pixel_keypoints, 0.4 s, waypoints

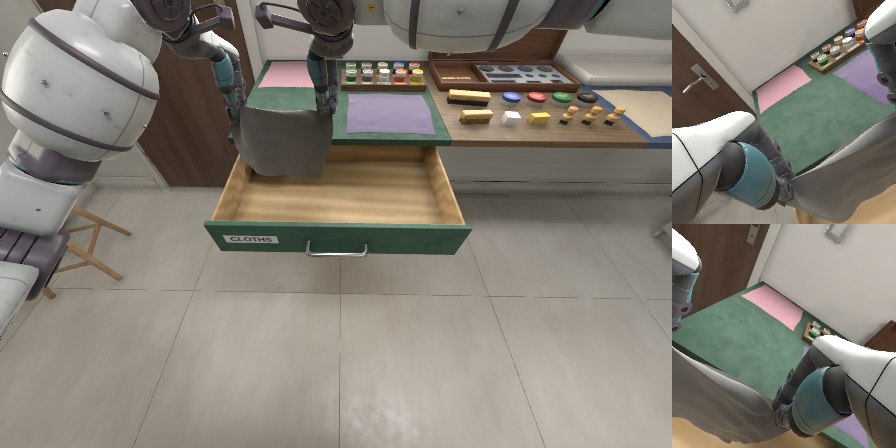R -27 -274 574, -1 62 78, 1 -78 62, 0, tips 20 49 154, 30 62 155, 3 60 153. L -232 -272 576, 0 63 78, -2 78 -63, 0, tips 21 -51 154, 31 -66 155, 3 -61 155. Base. Camera 1221, 0 -62 -79

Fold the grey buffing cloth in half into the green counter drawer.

R487218509t506540481i498475488m503490494 L383226519401321516403315516t505459480i497527487m504513493 B500500500
